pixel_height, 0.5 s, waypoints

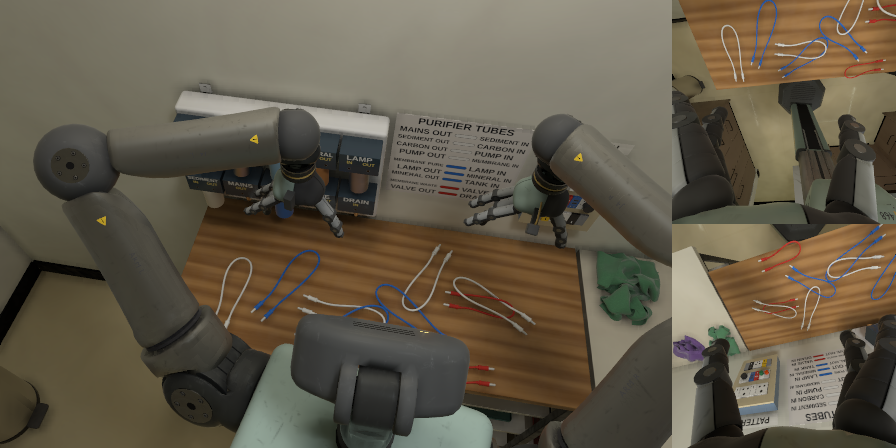R 370 814 542, 0 100 0, -94 0 34, 126, tips 0 -76 145, 23 100 131, 0 74 147, -23 100 131. L -53 813 561, 0 100 0, 94 0 -34, 126, tips 0 76 145, 23 -102 130, 0 -74 147, -23 -102 130. Base. Camera 1329, 1 83 56, 100 -2 0

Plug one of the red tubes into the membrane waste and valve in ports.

R520230513504497501487t500511500i500502498m500490500r500502498 L301219516500500500486t500489500i500499499m500511500r500499499
